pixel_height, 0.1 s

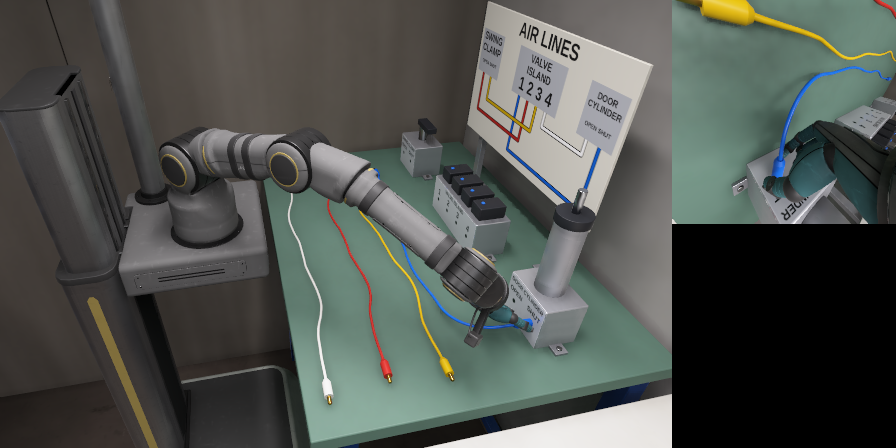R 317 612 566, 83 54 -13, -20 51 83, 18, tips 13 19 104, 13 62 105, 6 37 57. Base. Camera 655, 0 58 82, 100 0 0

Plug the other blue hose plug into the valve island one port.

R514317052500500500499t499500501i499499501m500500505 B500500500
